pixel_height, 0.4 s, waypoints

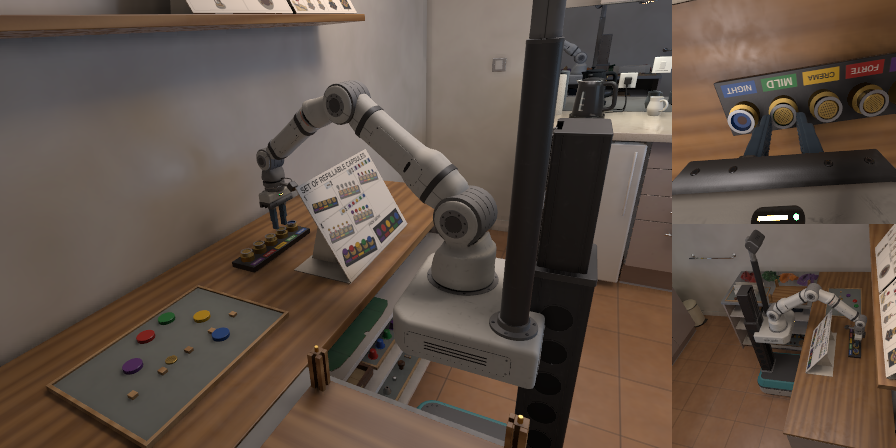R -232 556 1299, 0 100 -1, -57 0 -82, 30. Base. Camera 625, -3 40 91, 100 8 0

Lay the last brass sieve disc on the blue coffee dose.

R257239084501527500509
